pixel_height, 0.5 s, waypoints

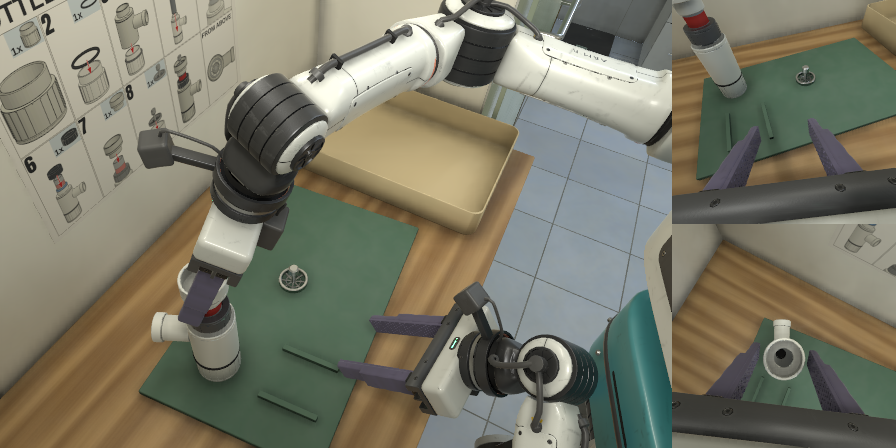R -114 513 347, -34 94 5, 14 0 99, 70. L 84 645 348, -64 64 42, 55 0 84, 70. Base. Camera 711, 5 75 66, 100 -7 0

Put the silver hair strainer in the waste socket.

R216263238500500500466 L365345067 B501500500
